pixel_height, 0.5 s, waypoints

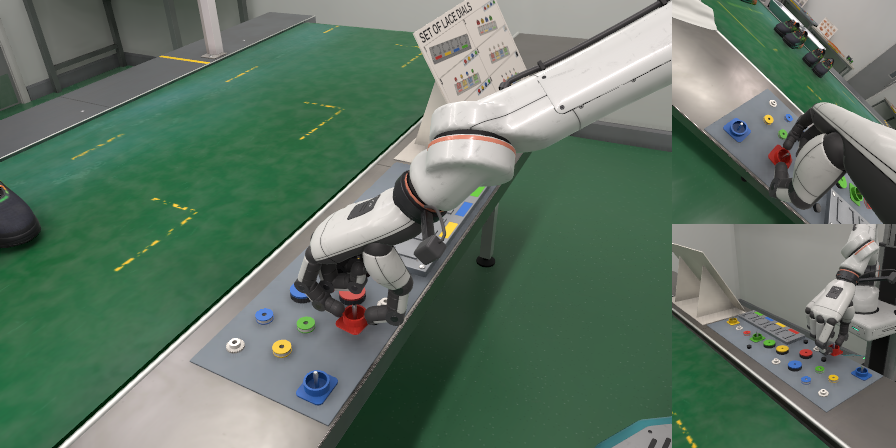R -6 521 570, 1 100 2, -93 0 36, 14, tips 25 41 154, 25 90 156, 9 63 96, -14 59 85, -30 57 77. Camera 551, -3 55 84, 100 6 0

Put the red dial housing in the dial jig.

R394255035507487495497t500502499i500497499m500500500r500500500l500500500
